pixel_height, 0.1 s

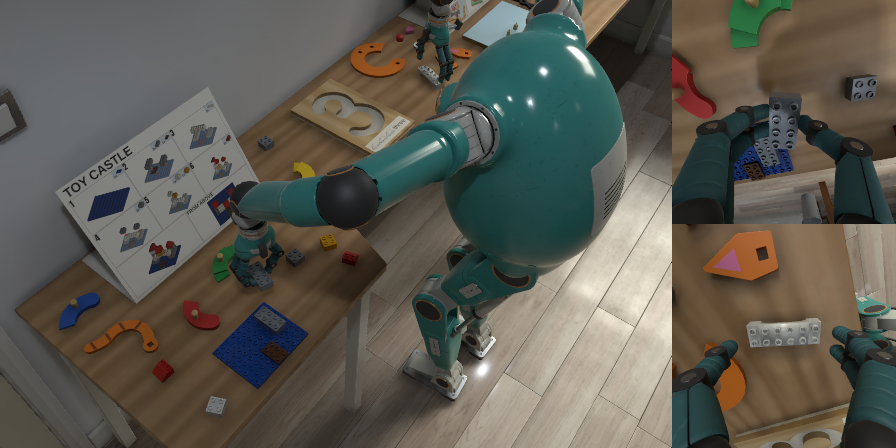R 291 1145 1555, 1 100 0, 51 -1 -86, 105, tips 0 -61 146, 12 61 147, -12 61 147. L -159 1127 795, -1 100 -1, 83 1 56, 26, tips 0 22 145, 12 -21 146, -12 -21 146. Base. Camera 1195, 0 77 64, 100 -1 0

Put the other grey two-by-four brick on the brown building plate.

R431065050500500500499t500500500i500500500m500501500 L250293068500487500485t500485495i500513496m500513496 B500500500
